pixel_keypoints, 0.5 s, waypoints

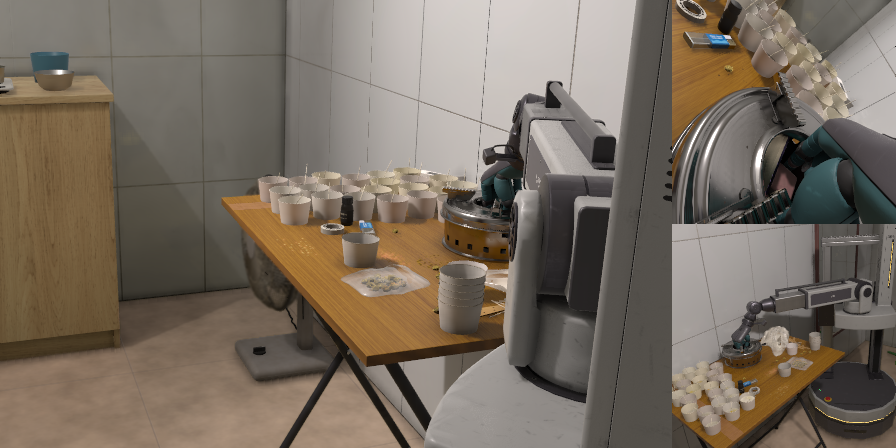R 291 -3 1555, 8 96 28, -34 -24 91, 3, tips 16 38 120, 15 84 123, 6 29 74, -8 27 70, -17 29 63. Camera 483, 3 -96 -29

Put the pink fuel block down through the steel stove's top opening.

R659398499664499501659495498t501503500i500500500m500500501r500500498l501501501
